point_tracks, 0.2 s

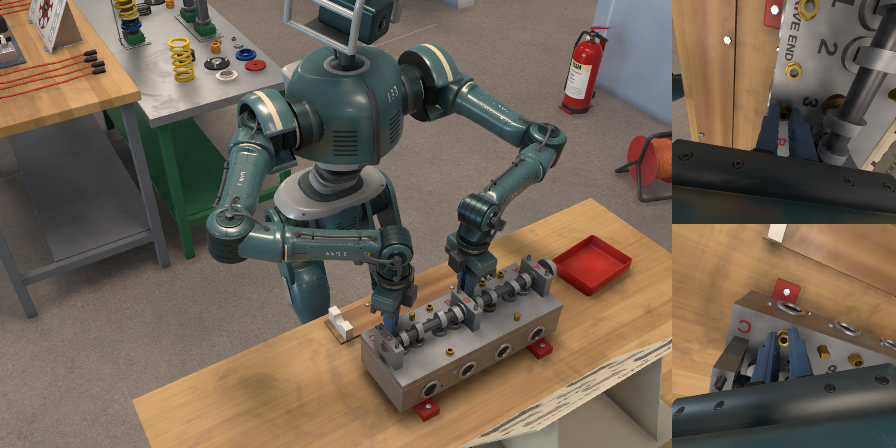R 112 200 1378, 2 76 64, 45 -58 68, 12. L 276 137 1448, 1 76 65, 48 56 -67, 12. Base. Camera 1162, -2 -77 -64
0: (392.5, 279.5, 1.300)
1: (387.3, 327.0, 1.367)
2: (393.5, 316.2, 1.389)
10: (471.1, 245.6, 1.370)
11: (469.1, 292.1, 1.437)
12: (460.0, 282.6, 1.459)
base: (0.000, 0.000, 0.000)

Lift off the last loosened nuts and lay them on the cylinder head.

0: (392.4, 279.9, 1.301)
1: (388.3, 325.2, 1.372)
2: (392.1, 318.5, 1.385)
10: (471.2, 245.9, 1.370)
11: (467.4, 290.6, 1.441)
12: (461.7, 284.7, 1.455)
